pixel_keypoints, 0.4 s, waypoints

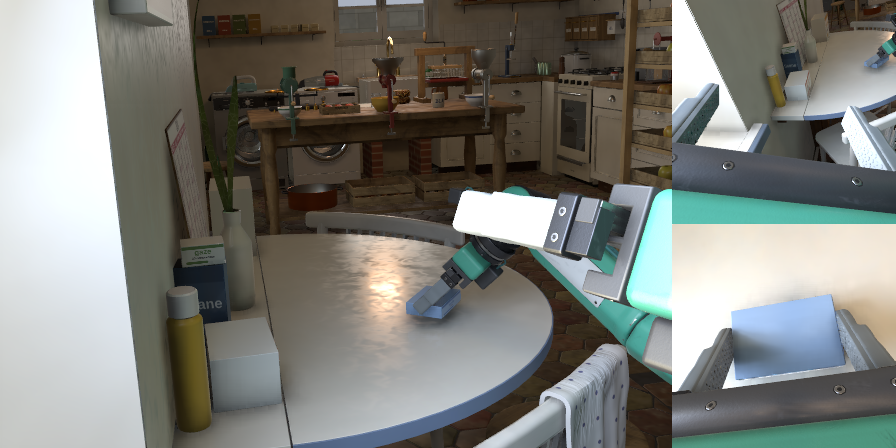R 158 115 1202, -59 64 50, 47 -23 85, 88. L 121 11 393, -44 -12 89, 85 27 45, 110. Camera 1222, -5 -97 -23

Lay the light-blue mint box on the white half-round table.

R647548503584632504608601501 L901598501807574500633479500
